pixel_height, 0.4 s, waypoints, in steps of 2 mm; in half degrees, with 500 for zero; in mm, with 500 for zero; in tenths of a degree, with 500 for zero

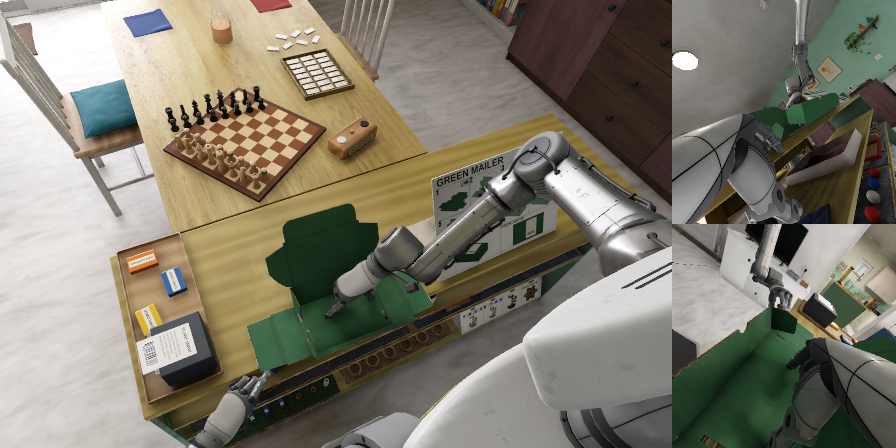R 96 1015 460, -1 100 0, -92 -1 -38, 73, tips 9 -10 132, 17 112 134, 6 47 81, -11 43 72. L -115 1069 270, 39 65 66, -33 76 -56, 50, tips 11 -5 133, 16 -96 135, 6 -47 80, -11 -43 71. Base. Camera 1779, 5 82 58, 100 -6 0

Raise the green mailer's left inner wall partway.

R350307379499500502485t501505501i500497501m500500500r500500500 L260371387490525507501t500501500i499498500m500500500
